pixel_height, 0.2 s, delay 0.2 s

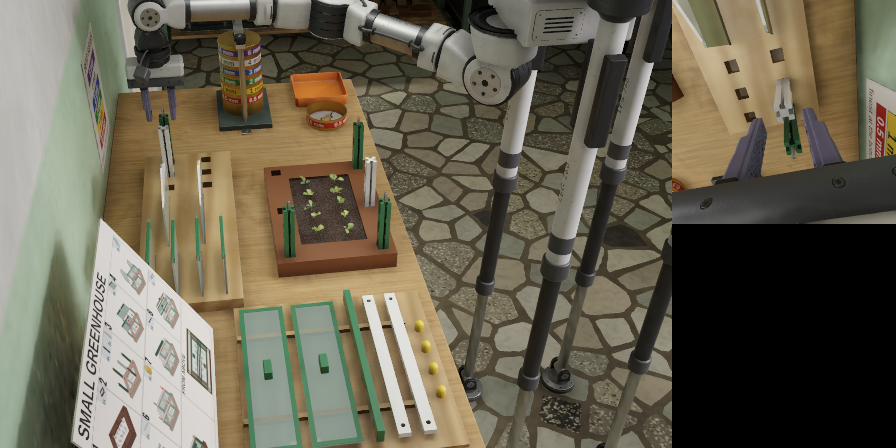R -353 834 1458, 0 100 0, -99 0 -16, 38. Base. Camera 1013, 1 61 79, 100 -1 0

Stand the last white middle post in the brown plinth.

R160116170500500501500 B500500500
